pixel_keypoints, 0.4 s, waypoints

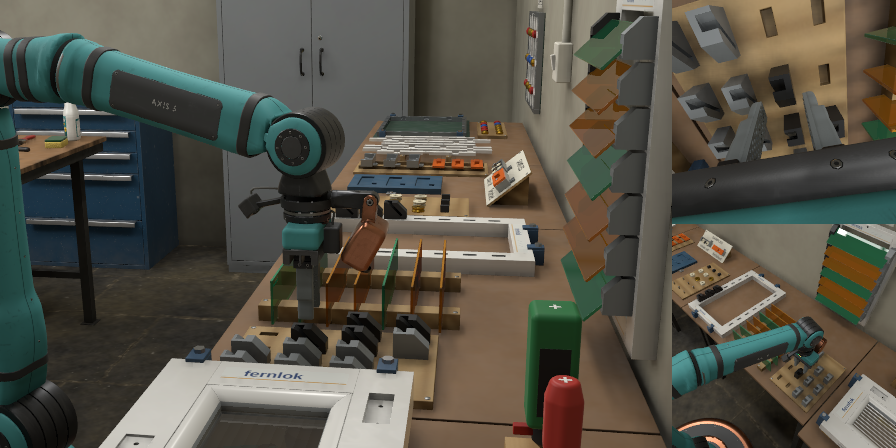R -37 109 1149, 1 97 26, 15 -26 96, 38. Base. Camera 483, -1 -97 -26

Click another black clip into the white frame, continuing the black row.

R472540511470676511477652511 B500500500
